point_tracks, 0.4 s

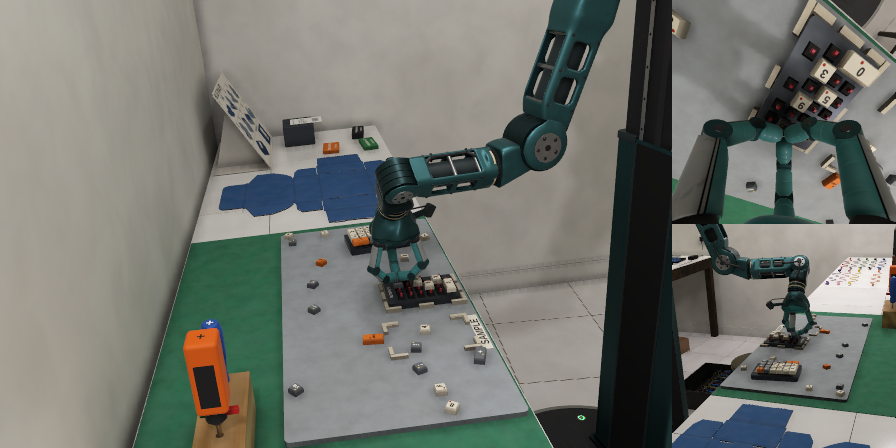R 120 109 1291, 9 91 40, 9 39 -92, 4, tips 0 -11 136, 8 5 136, -9 5 136. Base. Camera 663, -9 -91 -39
0: (392.7, 222.7, 1.243)
1: (395.3, 275.9, 1.302)
2: (397.5, 281.6, 1.280)
3: (0.000, -0.011, 0.136)
4: (0.008, 0.005, 0.136)
5: (-0.009, 0.005, 0.136)
base: (0.000, 0.000, 0.000)

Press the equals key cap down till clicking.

0: (392.9, 224.7, 1.245)
1: (395.5, 277.8, 1.303)
2: (397.6, 283.4, 1.282)
3: (0.000, -0.009, 0.136)
5: (-0.009, 0.006, 0.136)
